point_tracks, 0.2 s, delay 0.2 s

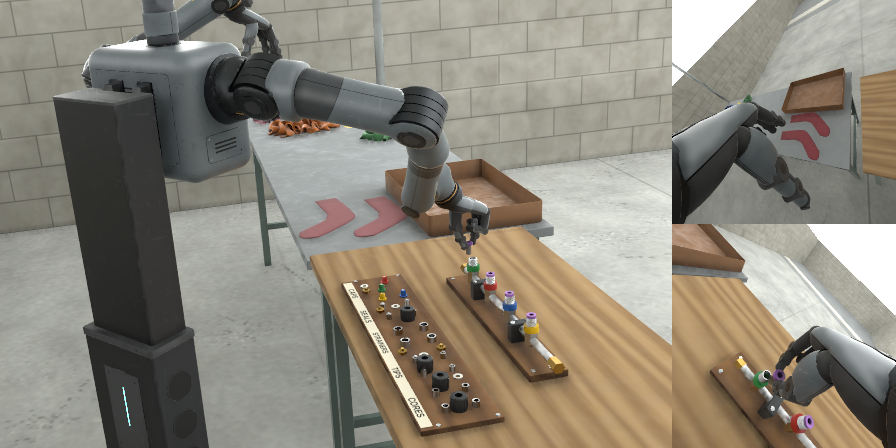R 308 40 1939, 12 92 37, 87 -28 41, 5, tips 16 32 123, 25 61 125, 6 45 64, -14 42 57. L -195 -430 2169, 7 94 34, -61 31 -73, 96, tips 17 13 122, 29 -106 123, 6 -107 125, -18 -107 121. Base. Camera 841, -7 -94 -34
0: (465.4, 191.8, 1.894)
1: (464.3, 242.0, 1.933)
2: (472.9, 238.9, 1.944)
3: (0.016, 0.032, 0.123)
4: (0.025, 0.061, 0.125)
5: (0.006, 0.045, 0.064)
6: (-0.014, 0.042, 0.057)
10: (254.7, 8.8, 2.128)
11: (243.9, 60.1, 2.126)
12: (274.3, 52.9, 2.211)
13: (0.017, 0.013, 0.122)
14: (0.029, -0.106, 0.123)
15: (0.006, -0.107, 0.125)
16: (-0.018, -0.107, 0.121)
base: (0.000, 0.000, 0.000)

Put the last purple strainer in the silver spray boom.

0: (469.9, 191.5, 1.906)
1: (469.8, 241.0, 1.947)
2: (476.7, 238.5, 1.955)
3: (0.018, 0.039, 0.121)
4: (0.024, 0.054, 0.123)
6: (-0.013, 0.042, 0.057)
10: (254.4, 8.6, 2.128)
11: (243.6, 60.0, 2.125)
12: (274.1, 52.8, 2.210)
